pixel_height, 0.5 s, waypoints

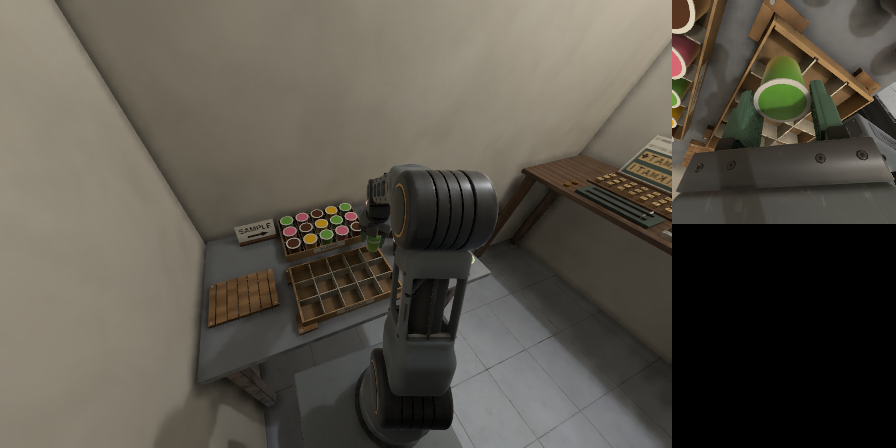R 123 546 494, 0 100 0, 91 0 -42, 50. Camera 662, 0 70 72, 100 0 0

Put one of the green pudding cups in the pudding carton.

R370242098500501500498
